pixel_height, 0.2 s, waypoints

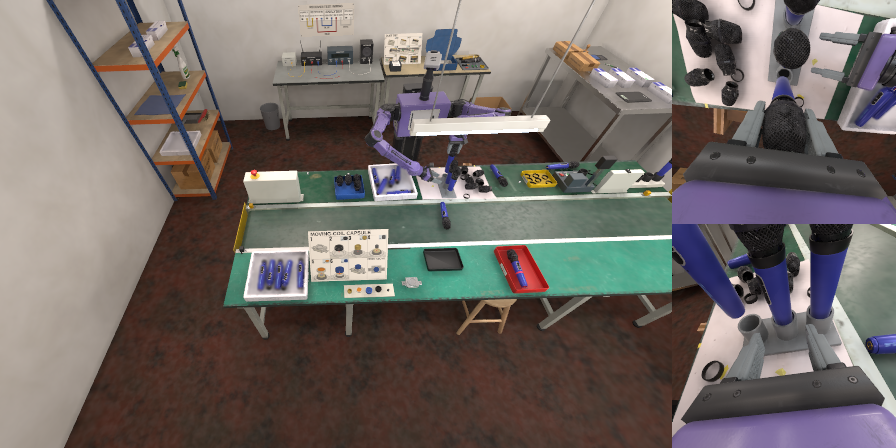R 673 1391 1535, 89 45 1, 1 0 -100, 59. L 747 1220 1613, 0 100 0, -100 0 2, 51. Base. Camera 1481, -2 77 64, 100 2 0

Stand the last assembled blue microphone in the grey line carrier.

R437178090 L452152248500500501491 B500500500
